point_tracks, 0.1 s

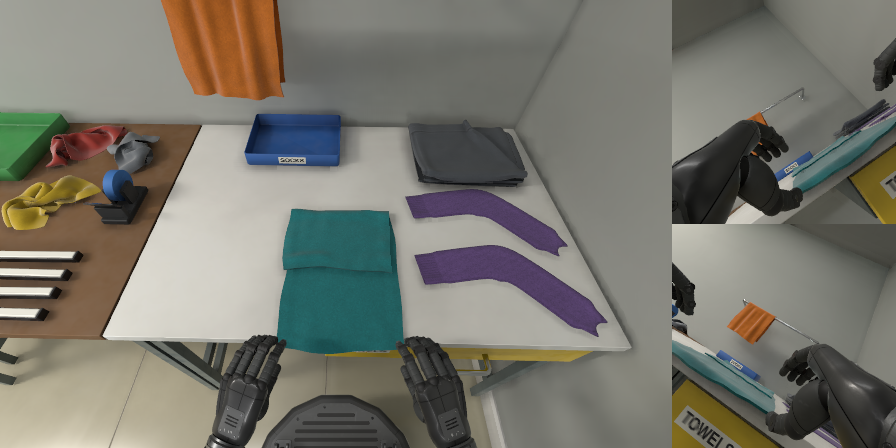R 125 246 567, -29 -40 87, -15 -88 -45, 52, tips 15 13 124, 21 80 125, 4 80 125, -12 81 122, -28 82 109. L -108 244 569, 30 -39 87, -15 88 45, 52, tips 15 -13 124, 21 -80 125, 4 -80 125, -12 -80 121, -28 -83 109. Base. Head 0 52. Camera 1438, 0 -61 -79
0: (443.0, 421.5, 0.463)
1: (405.0, 371.9, 0.583)
2: (403.2, 344.8, 0.551)
3: (0.015, 0.013, 0.124)
4: (0.021, 0.080, 0.125)
5: (0.004, 0.080, 0.125)
6: (-0.012, 0.081, 0.122)
7: (-0.028, 0.082, 0.109)
10: (238.5, 419.1, 0.465)
11: (274.6, 370.3, 0.585)
12: (277.2, 343.2, 0.553)
13: (0.015, -0.013, 0.124)
14: (0.021, -0.080, 0.125)
15: (0.004, -0.080, 0.125)
16: (-0.012, -0.080, 0.121)
17: (-0.028, -0.083, 0.109)
base: (0.000, 0.000, 0.000)
head: (0.000, 0.907)

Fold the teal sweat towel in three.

0: (435.2, 428.1, 0.483)
1: (400.0, 374.9, 0.603)
2: (399.6, 350.9, 0.567)
3: (0.015, 0.014, 0.124)
10: (246.7, 425.8, 0.485)
11: (279.8, 373.5, 0.604)
12: (281.3, 349.3, 0.568)
15: (0.004, -0.081, 0.125)
16: (-0.012, -0.081, 0.121)
17: (-0.028, -0.082, 0.109)
head: (0.000, 0.906)
